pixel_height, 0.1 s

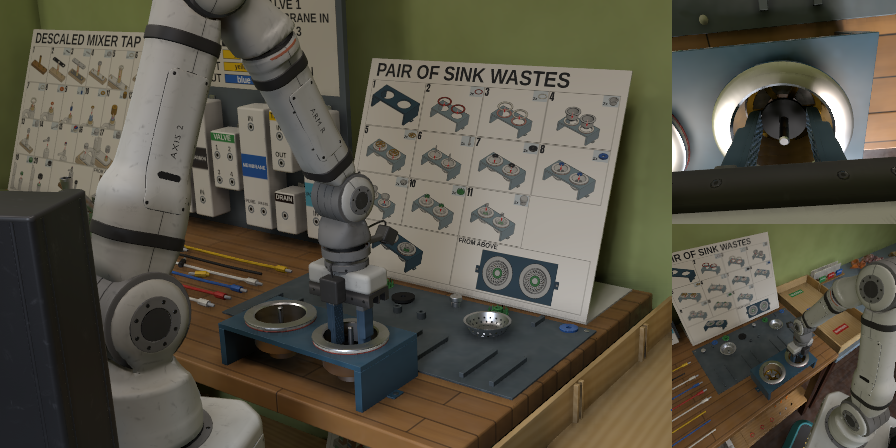R -6 559 1230, 1 100 0, 77 0 -64, 40. Camera 618, -1 29 96, 100 5 0

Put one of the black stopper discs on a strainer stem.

R350342059500500500515
